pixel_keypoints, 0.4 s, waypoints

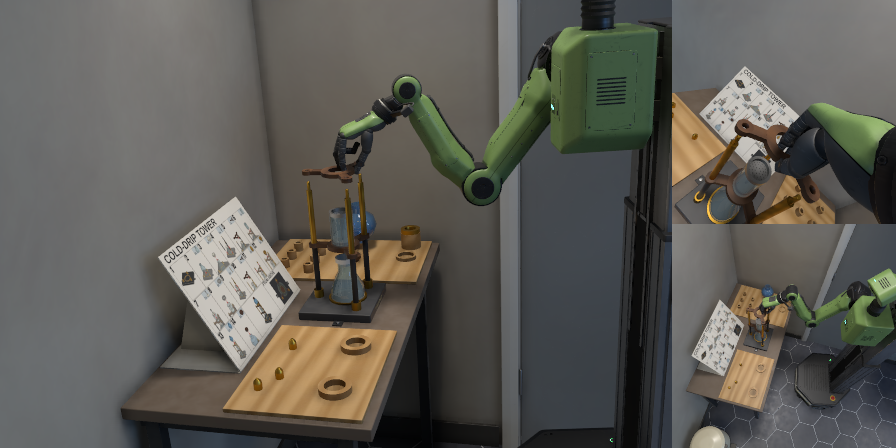R 37 -132 1720, -11 94 32, -99 -9 -6, 11, tips 13 37 125, 21 64 128, 3 63 129, -10 40 66. Base. Camera 780, -8 -94 -32

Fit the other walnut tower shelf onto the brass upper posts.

R521351504519426504511425504t500511496i500495499m500493498r500500500 B500500500
